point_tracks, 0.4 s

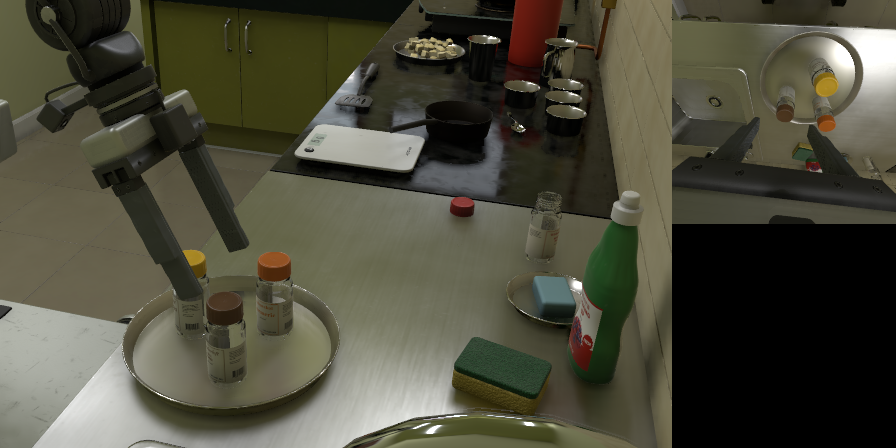R -127 38 761, 40 87 29, 36 -44 83, 89. Camera 556, 3 -88 -48
0: (156.5, 155.2, 0.726)
1: (183.4, 287.1, 0.716)
2: (236.0, 236.2, 0.806)

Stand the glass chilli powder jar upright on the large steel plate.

0: (141.4, 130.8, 0.720)
1: (156.7, 273.7, 0.693)
2: (231.5, 207.4, 0.815)
